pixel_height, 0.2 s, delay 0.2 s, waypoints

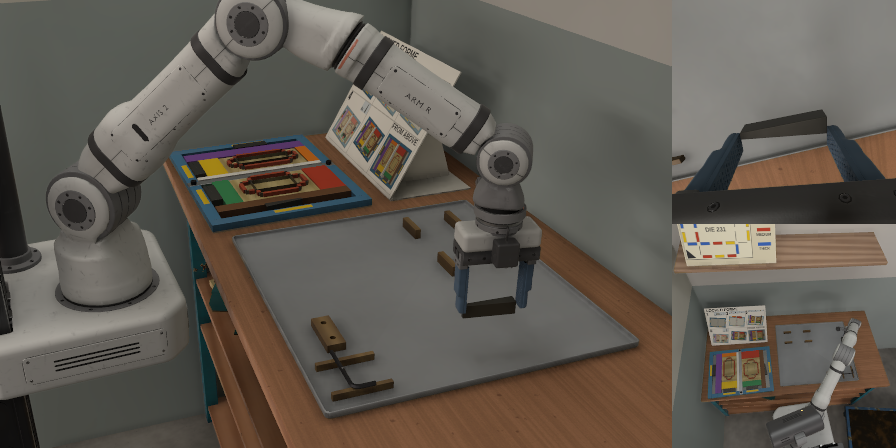R 220 599 994, 0 100 0, 99 0 16, 79. Base. Camera 692, 0 43 90, 100 1 0

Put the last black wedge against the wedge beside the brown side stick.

R465280098501503501493 B500500500
